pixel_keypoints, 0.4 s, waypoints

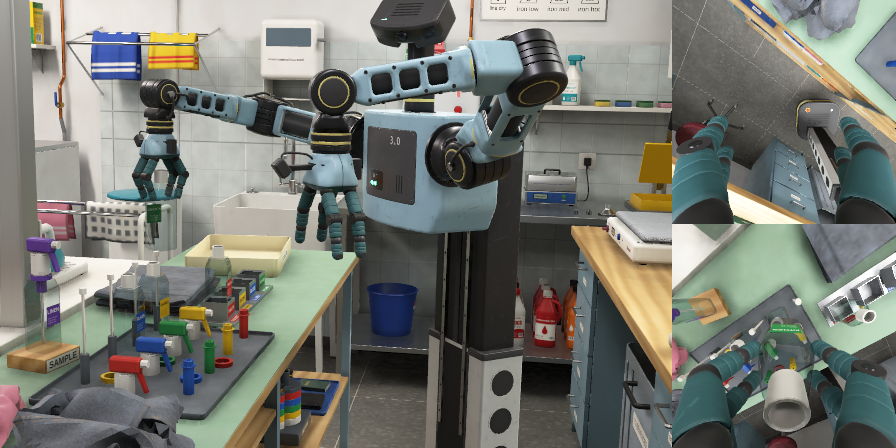R -396 -70 1942, -3 99 16, 68 -10 73, 50, tips 19 -31 130, 19 36 131, -19 34 131, -19 -32 131. L -10 26 1285, -2 99 17, -44 -16 88, 112, tips 19 66 131, 19 -66 131, -19 -66 131, -19 66 131. Base. Camera 599, 2 -99 -16

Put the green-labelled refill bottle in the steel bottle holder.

R350372558339447569362446547t500517496i500475493m500475493r500525493 L494405500474514500512537500
